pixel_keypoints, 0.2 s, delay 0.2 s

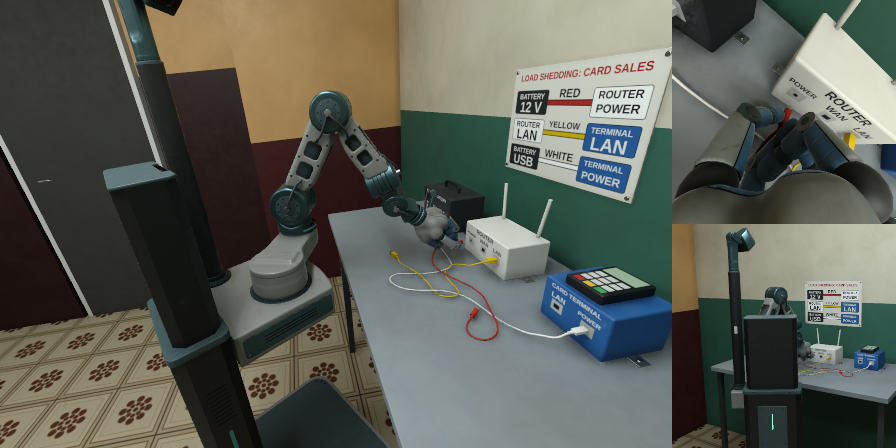R 369 54 929, 80 46 38, 9 53 -84, 5, tips 0 -13 158, -22 0 96, 0 12 156, 16 0 128. Base. Camera 497, -10 -92 -39

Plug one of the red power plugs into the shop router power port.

R593498502617522498620527506t500519488i499500501m500476485r503500497 B500500500
